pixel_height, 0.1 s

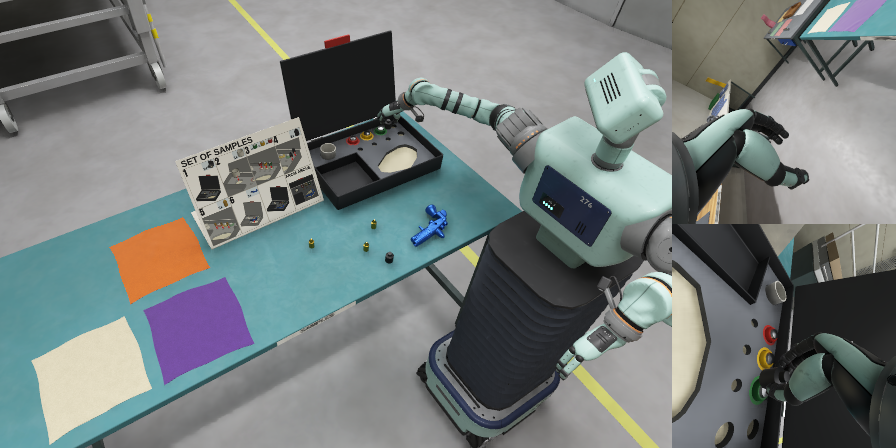R 194 1059 1451, 1 93 37, -100 0 3, 19, tips 12 22 104, 18 55 105, 3 54 105. L 467 876 408, 0 100 0, 85 0 52, 50, tips 13 -8 105, 18 -71 105, 4 -71 105. Base. Camera 1180, 0 75 66, 100 0 0

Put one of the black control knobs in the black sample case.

R392116115501503500485t501513496i500492498m500496498 L572362304500500500501t500500500i500500500m500500500
